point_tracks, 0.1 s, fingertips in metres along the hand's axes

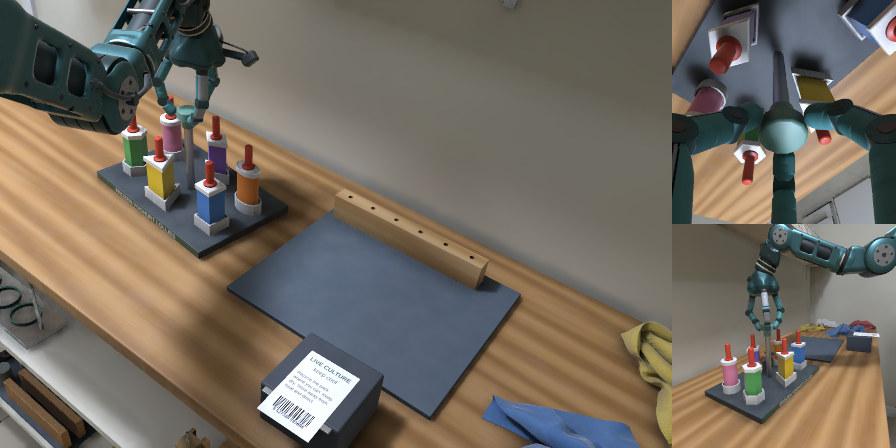R -259 -198 1083, -24 80 56, -49 39 -78, 37, tips 0 -27 152, 23 13 151, -24 14 152. Base. Camera 711, 10 -79 -61
0: (194.9, 44.3, 1.016)
1: (197.9, 105.8, 1.105)
2: (175.8, 113.9, 1.061)
3 thumb: (0.000, -0.027, 0.152)
4 index: (0.023, 0.013, 0.151)
5 middle: (-0.024, 0.014, 0.152)
base: (0.000, 0.000, 0.000)

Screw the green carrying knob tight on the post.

0: (195.0, 44.1, 1.017)
1: (197.1, 105.2, 1.106)
2: (177.4, 114.4, 1.061)
3 thumb: (0.000, -0.026, 0.152)
4 index: (0.022, 0.013, 0.152)
